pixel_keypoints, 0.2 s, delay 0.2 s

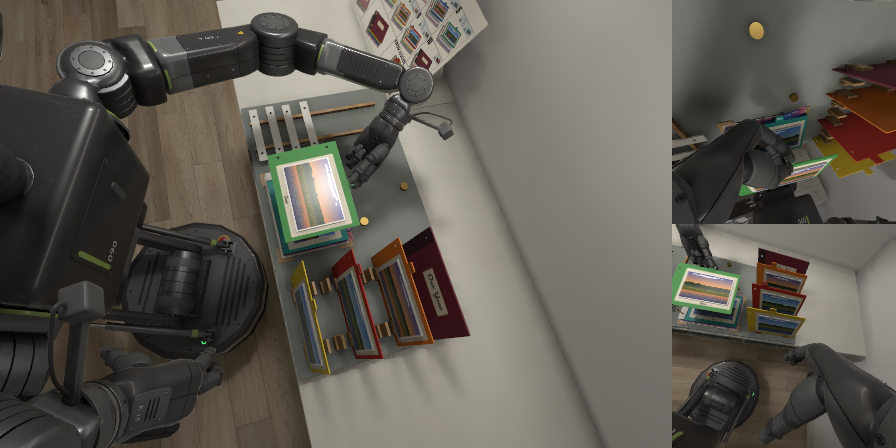R -221 169 439, -49 3 87, 85 25 46, 96, tips 15 -12 123, 23 106 124, 6 106 125, -10 40 66, -22 39 60. L 36 -92 723, -62 71 -33, 14 -32 -94, 0, tips 15 -41 124, 24 -52 125, 6 -54 125, -10 -43 56, -22 -42 51. Base. Camera 1592, 9 -32 -94

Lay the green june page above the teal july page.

R332753500t500500500m500500500r500500501l501500500 L538392553509438544506443542t503482492i498509496m500508496r500500500l500500500 B500500500
